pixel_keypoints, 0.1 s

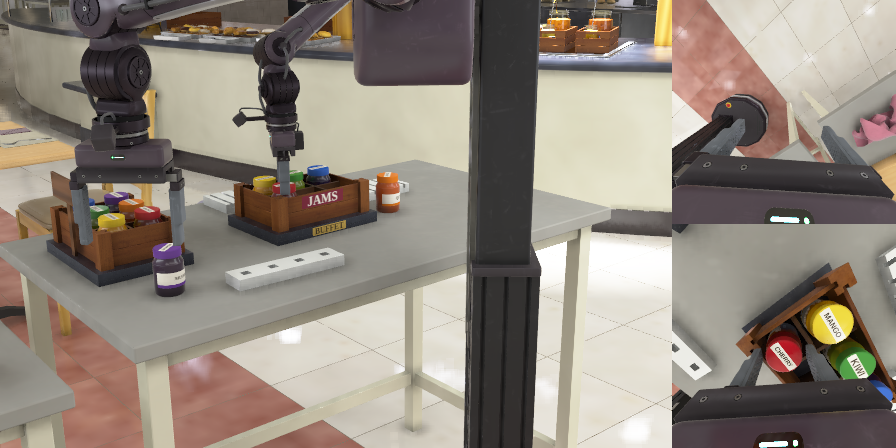R -111 -84 1907, 2 96 29, -13 -29 95, 62. L -261 14 1142, 2 96 29, -99 -1 10, 110. Base. Camera 586, -2 -96 -29

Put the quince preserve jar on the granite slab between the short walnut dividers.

R446344498449434498446420498 L288377500 B500500500
